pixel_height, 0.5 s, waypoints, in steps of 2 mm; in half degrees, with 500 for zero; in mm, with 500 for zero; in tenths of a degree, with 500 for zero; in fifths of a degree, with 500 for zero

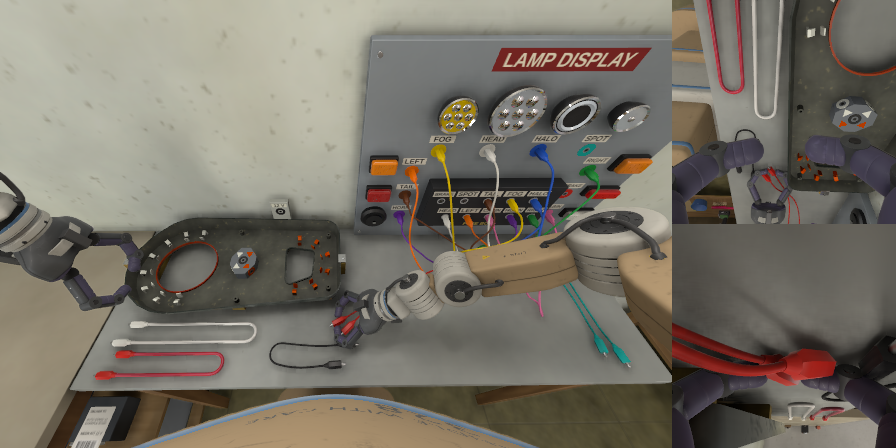R -1 620 205, -66 75 3, -6 -1 -100, 19, tips 0 -18 130, 0 18 131. L -347 401 204, 29 96 4, -13 0 99, 26, tips 0 22 130, 0 -21 131. Base. Head 0 50. Camera 1471, 0 77 64, 100 0 0

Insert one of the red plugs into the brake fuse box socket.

R335322424500500500481t500518489i500472481 L133279535500500500501t500500500i500500500 B500500500
